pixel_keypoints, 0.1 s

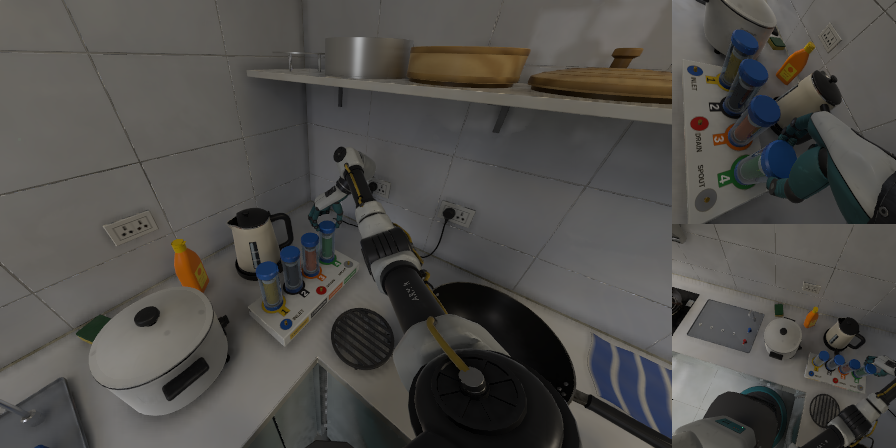R -29 5 791, -1 81 59, -99 8 -14, 50, tips 15 14 124, 24 79 125, 6 80 125, -10 40 61, -21 39 56. Base. Head -45 34. Camera 1465, 2 -81 -58

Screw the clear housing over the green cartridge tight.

R490454500498502490482500510t501520496i499490499m500489498r500500497l500500499 B500500500 E500500
